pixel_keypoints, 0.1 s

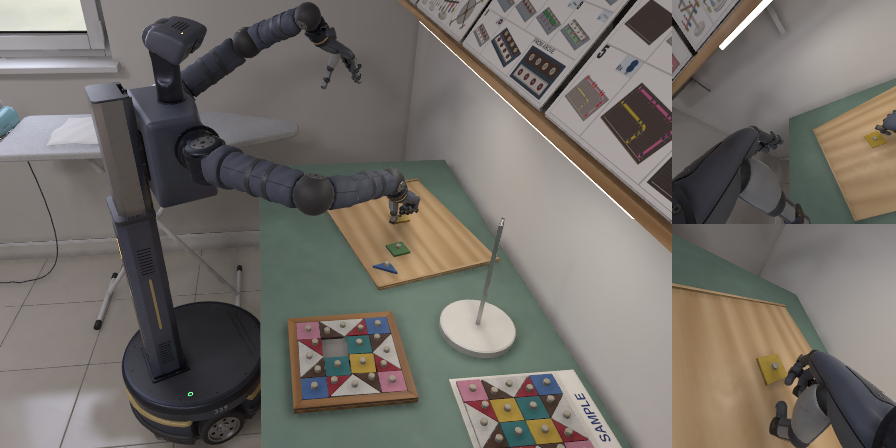R 192 -15 1604, 0 81 59, 53 -49 69, 13, tips 17 27 106, 17 67 108, 7 44 74, -10 40 66, -22 39 59. L 17 -427 1576, -2 83 56, -87 26 -42, 96, tips 15 12 123, 21 -106 124, 4 -106 125, -13 -107 122, -28 -104 102. Base. Camera 1740, 2 -83 -56

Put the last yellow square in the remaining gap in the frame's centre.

R566436524561489520565478525t500500500i500500500m500500500r500500499l500500500 L506227500
